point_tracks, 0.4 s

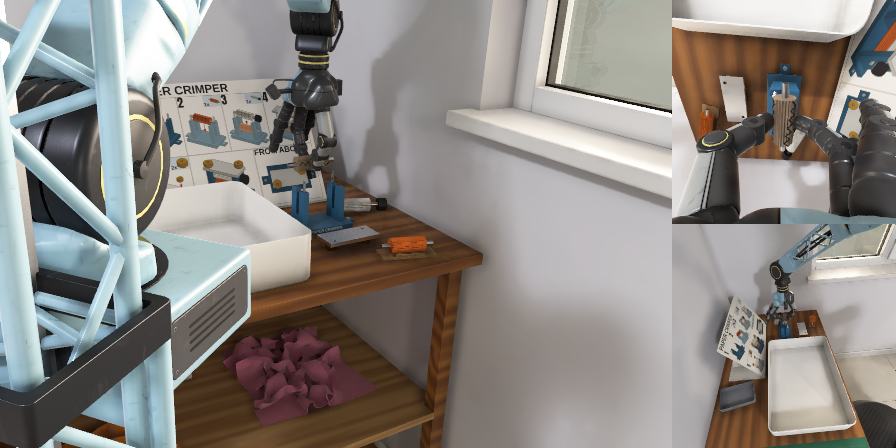R -51 -137 1361, -4 93 36, -54 -33 78, 24, tips 0 -25 175, 30 105 172, 0 22 177, -30 106 172. Camera 522, 4 -93 -36
0: (311.6, 96.2, 1.317)
1: (315.4, 158.0, 1.344)
2: (304.5, 152.7, 1.378)
3: (0.000, -0.025, 0.175)
4: (0.030, 0.105, 0.172)
5: (0.000, 0.022, 0.177)
6: (-0.030, 0.106, 0.172)

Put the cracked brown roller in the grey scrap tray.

0: (267.0, 79.9, 1.271)
1: (271.1, 143.3, 1.303)
2: (262.6, 140.2, 1.323)
3: (0.000, -0.012, 0.171)
4: (0.030, 0.100, 0.174)
5: (0.000, 0.002, 0.170)
6: (-0.030, 0.108, 0.170)
